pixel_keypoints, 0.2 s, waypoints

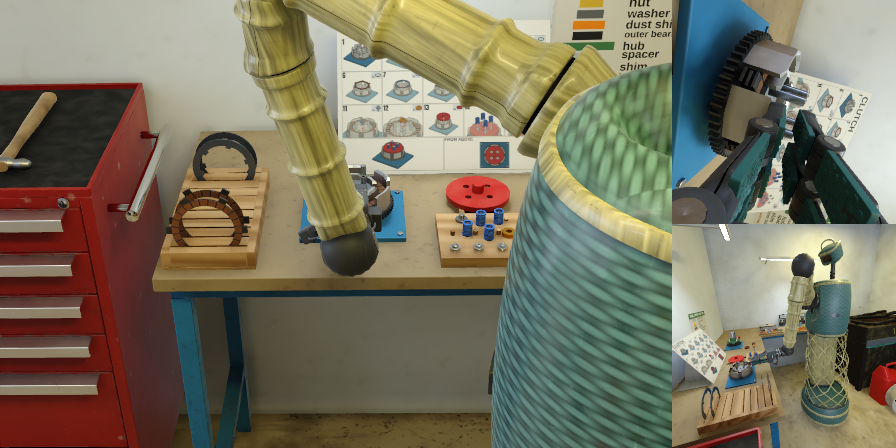R 28 -47 1589, 3 -36 93, -2 -93 -36, 10. Base. Camera 895, -3 -85 -53

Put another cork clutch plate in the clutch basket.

R514496497515474498515445497 B500500500
